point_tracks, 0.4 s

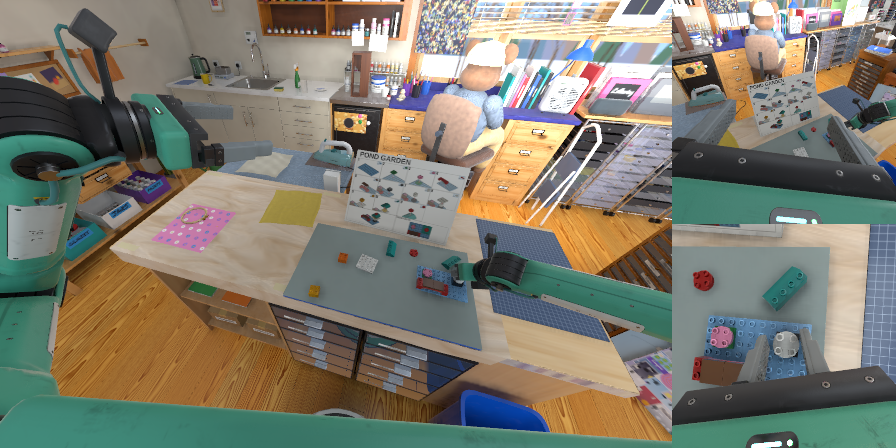R 405 161 734, 3 25 97, 100 4 -4, 37. L -145 -148 355, 69 -30 66, 66 63 -40, 110. Base. Camera 696, 0 -71 -70
0: (482.9, 271.3, 0.618)
1: (451.5, 272.5, 0.735)
2: (469.7, 273.4, 0.733)
10: (147.2, 130.1, 0.276)
11: (264.5, 149.0, 0.329)
12: (222.8, 110.1, 0.382)
base: (0.000, 0.000, 0.000)

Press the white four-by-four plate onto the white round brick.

0: (460.4, 259.8, 0.609)
1: (433.9, 262.3, 0.728)
2: (452.6, 264.6, 0.722)
10: (146.9, 130.1, 0.275)
11: (264.6, 149.1, 0.329)
12: (222.7, 110.1, 0.381)
